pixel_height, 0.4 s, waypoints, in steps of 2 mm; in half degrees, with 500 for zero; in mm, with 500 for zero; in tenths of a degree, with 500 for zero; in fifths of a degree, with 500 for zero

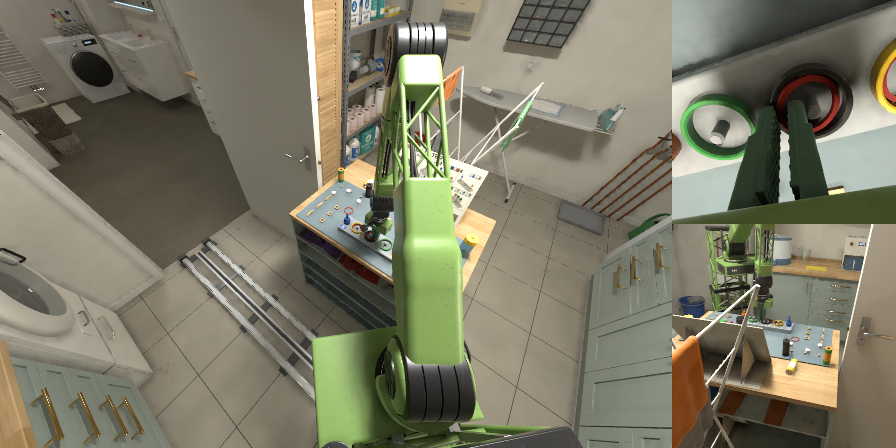R 180 871 645, 0 100 0, -74 0 67, 10. Base. Head -8 50. Camera 1759, 0 77 64, 100 0 0

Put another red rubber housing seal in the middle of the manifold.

R374235451500500500501 B500500500 E501500
